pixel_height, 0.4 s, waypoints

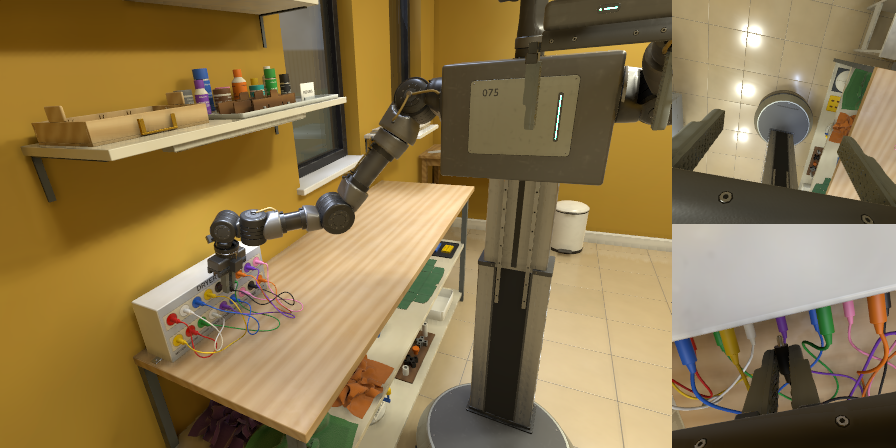R -375 583 1002, -17 98 9, 49 0 87, 12. L 279 75 442, 0 100 0, -85 0 52, 110. Base. Camera 717, -3 38 93, 100 8 0

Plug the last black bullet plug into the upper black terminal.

R224285134499501500488 L590117642 B500500500
